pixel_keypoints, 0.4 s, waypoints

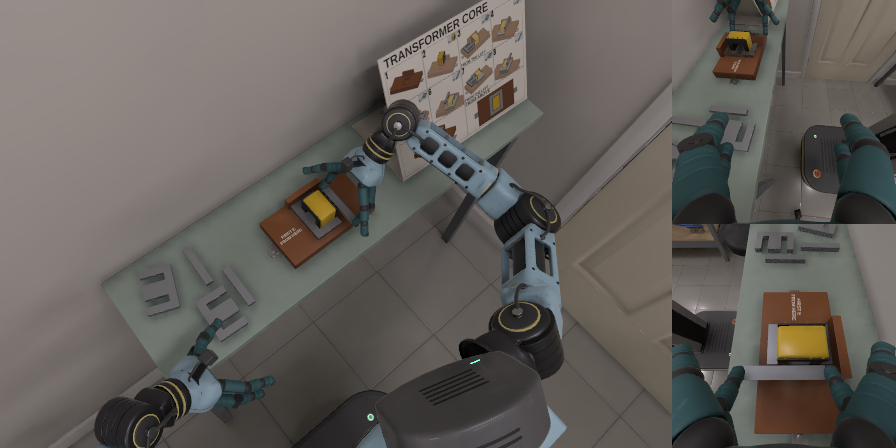R 1 -44 1126, -55 69 48, -64 -71 29, 112, tips 19 -92 115, 19 90 117, -19 54 133, -19 -53 134. L -168 229 918, 50 -19 85, 70 66 -26, 112, tips 19 66 131, 19 -66 131, -19 -66 131, -19 66 131. Base. Camera 1075, 7 -43 -90

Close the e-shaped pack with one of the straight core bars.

R530414523517508523480445521t500500500i500500500m500483502r500517502 L349749500t500500500i500500500m500500500r500501500 B500500500
